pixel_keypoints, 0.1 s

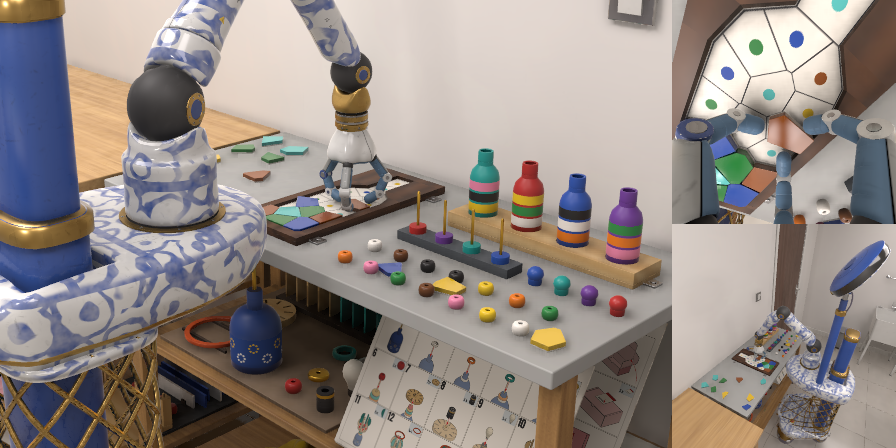R 30 -35 1995, 1 93 37, 74 24 -62, 46, tips 0 -31 132, 27 16 133, -27 15 133. Base. Camera 708, 0 -93 -36

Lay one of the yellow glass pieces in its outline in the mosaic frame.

R517364492503452494533465492t500500500i500500500m500500500 B500500500
